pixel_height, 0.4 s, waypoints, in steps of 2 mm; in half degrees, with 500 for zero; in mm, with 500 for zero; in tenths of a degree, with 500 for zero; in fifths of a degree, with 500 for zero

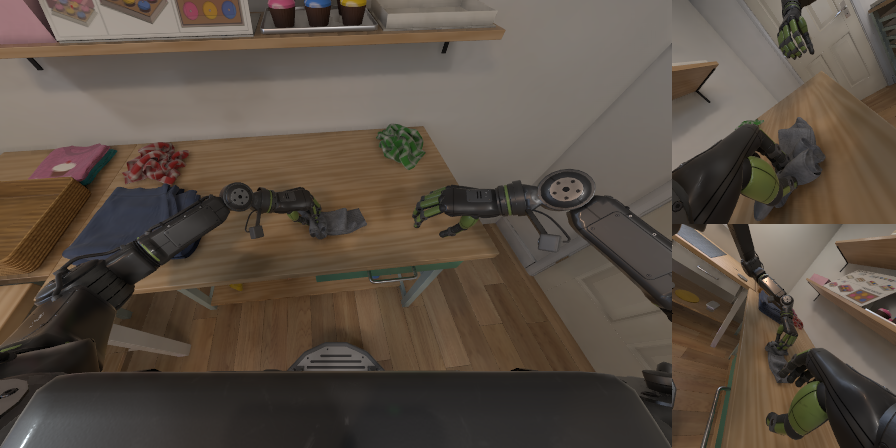R 221 427 295, -29 95 9, -91 -31 27, 52, tips 15 13 124, 21 80 125, 4 81 126, -12 81 122, -28 82 109. L -67 530 396, 35 93 13, -88 37 -30, 7, tips 15 -29 125, 21 -51 126, 6 -51 126, -13 -48 122, -28 -49 109. Base. Head 0 54. Camera 1420, 0 81 58, 100 0 0

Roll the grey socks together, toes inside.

R431226497499501500499t501500500i500500500m500500500r500500500l500499501 L314216451492503522493t504461483i498522489m499511494r501505498l500500500 B500500500 E501500
